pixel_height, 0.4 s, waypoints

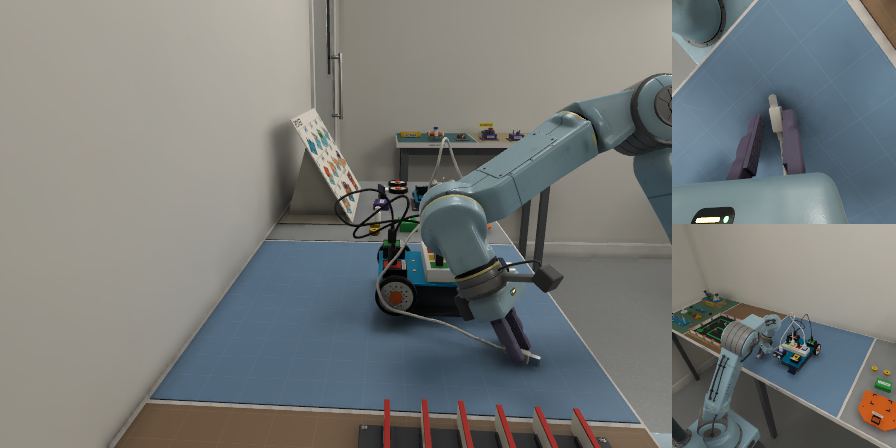R 234 358 605, 42 86 -28, -57 0 -82, 23. Base. Camera 376, 0 29 96, 100 1 0

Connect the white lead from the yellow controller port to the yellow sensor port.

R515351017500500500477
